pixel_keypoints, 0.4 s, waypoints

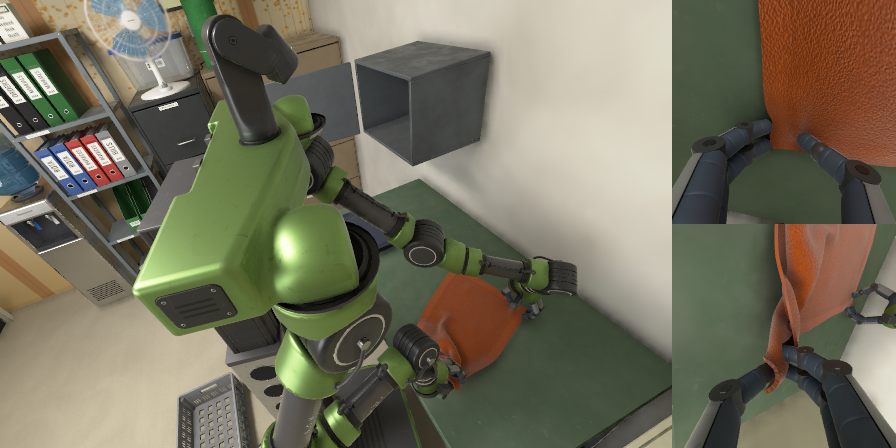R 308 398 782, 74 32 59, 41 -91 -2, 0, tips 0 -6 145, 12 4 146, -12 4 147. L 585 267 969, 28 70 66, -61 -40 68, 27, tips 0 23 145, 12 -22 147, -12 -21 147. Base. Camera 935, -18 -76 -63

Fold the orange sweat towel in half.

R592729499t500526484i500481489m500477487 L683591508673617503684627512t500495501i500508500m500508500 B500500500
